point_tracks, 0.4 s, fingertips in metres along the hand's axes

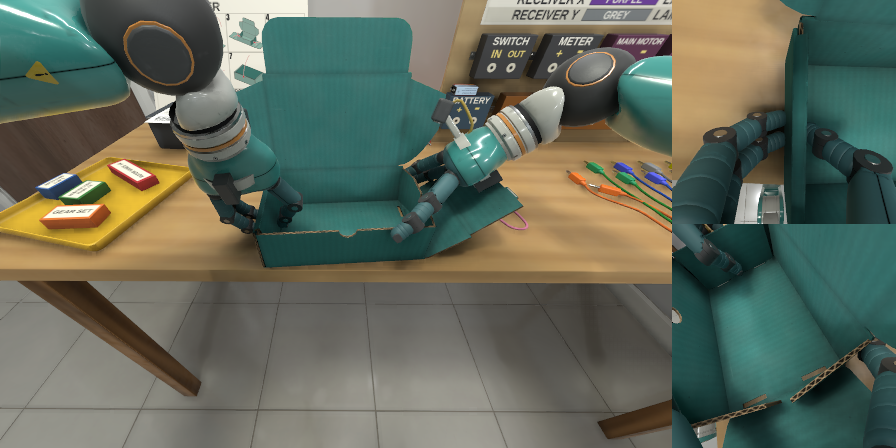R 90 -32 379, -73 46 51, 27 -49 83, 126, tips 0 -103 125, 12 63 147, -12 98 131. L -103 -5 361, 4 50 86, 100 -6 -1, 11, tips 0 24 145, 12 -5 145, -12 -4 146. Base. Head 0 42. Camera 265, 0 -74 -67
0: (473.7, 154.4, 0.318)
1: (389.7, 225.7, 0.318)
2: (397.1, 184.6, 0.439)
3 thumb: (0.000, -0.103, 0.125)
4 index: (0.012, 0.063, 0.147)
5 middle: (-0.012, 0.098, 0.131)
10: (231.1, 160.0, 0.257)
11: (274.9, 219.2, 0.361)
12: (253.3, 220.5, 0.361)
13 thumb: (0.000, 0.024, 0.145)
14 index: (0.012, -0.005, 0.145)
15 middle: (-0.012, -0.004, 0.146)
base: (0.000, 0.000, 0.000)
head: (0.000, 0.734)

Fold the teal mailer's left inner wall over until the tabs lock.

0: (473.8, 154.6, 0.318)
1: (389.7, 225.9, 0.318)
2: (397.2, 184.7, 0.439)
3 thumb: (0.000, -0.103, 0.126)
4 index: (0.012, 0.055, 0.146)
5 middle: (-0.012, 0.097, 0.131)
10: (227.8, 160.1, 0.257)
11: (268.8, 219.5, 0.361)
12: (254.9, 220.3, 0.361)
13 thumb: (0.000, 0.007, 0.139)
14 index: (0.012, 0.007, 0.140)
15 middle: (-0.012, 0.008, 0.140)
